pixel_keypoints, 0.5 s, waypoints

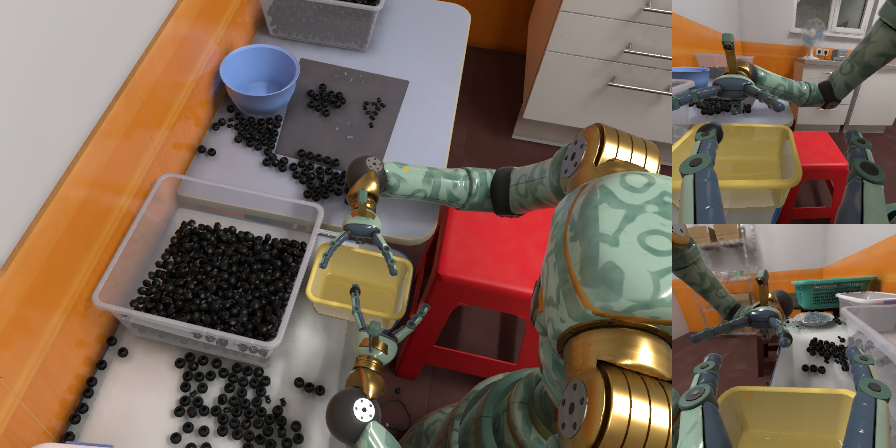R 31 60 914, -10 78 -61, -99 -10 4, 83, tips 0 -50 96, 0 49 97. L 73 104 885, 30 -75 59, 95 26 -17, 83, tips 0 50 97, 0 -49 97. Camera 1604, 3 -61 -79

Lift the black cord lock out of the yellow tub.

R533463498550566498494554503t500515495i500486493 L531727500586617498513599504t500495500i500500499
